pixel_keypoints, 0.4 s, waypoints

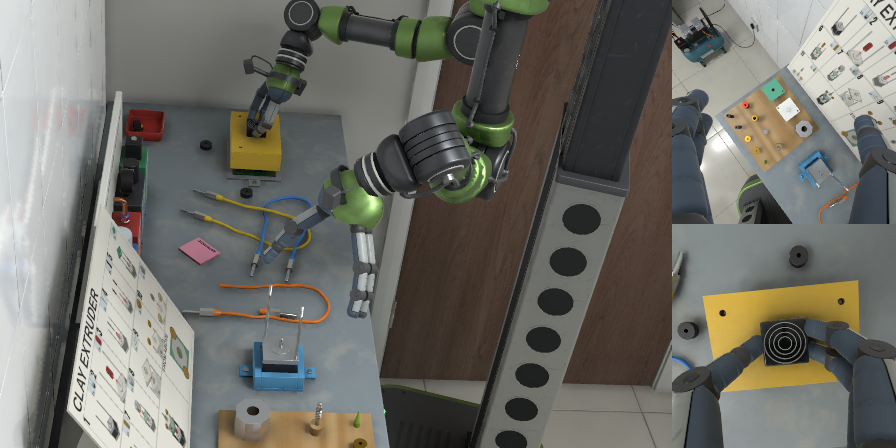R -159 -202 2219, -46 70 54, -6 -64 77, 33, tips 0 -24 144, 12 25 146, -12 26 146. L -29 72 1421, -43 89 12, -79 -44 43, 126, tips 0 75 145, 12 -74 147, -12 -74 147. Base. Camera 1281, 12 -79 -60

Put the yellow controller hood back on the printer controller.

R447293504421368507421352501t500542476i500462483m500465485 L517458500 B500500500
